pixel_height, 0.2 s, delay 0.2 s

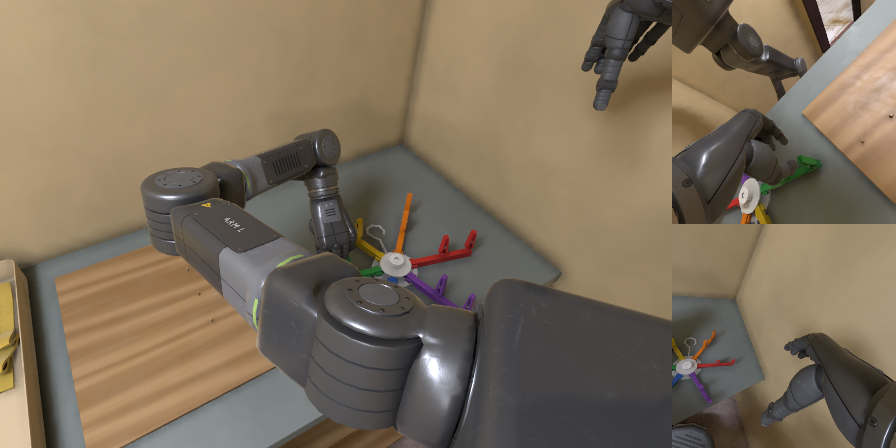R 347 236 527, 0 100 -1, 33 1 94, 96, tips 15 -12 123, 21 106 124, 4 106 125, -13 107 122, -28 104 102. L 1 644 561, 0 100 0, -34 0 94, 15, tips 15 -26 124, 15 -68 125, 7 -44 75, -10 -40 66, -22 -40 59. Base. Camera 741, 3 69 72, 100 -4 0

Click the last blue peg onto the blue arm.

R597080505500500500500 L369291114500431500500t500500500i500500500m500500500r500500500l500500500 B500500500
